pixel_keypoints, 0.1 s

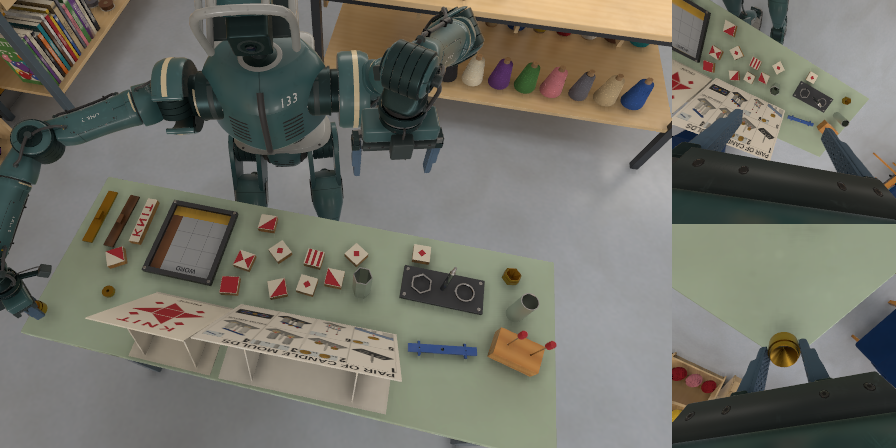R -770 214 1082, -8 55 83, 67 65 -36, 41. L 96 -99 725, 1 47 88, 100 -4 1, 110. Base. Camera 1890, -1 -47 -88

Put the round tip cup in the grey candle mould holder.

R189583490209602489218624492 L563340500 B500500500
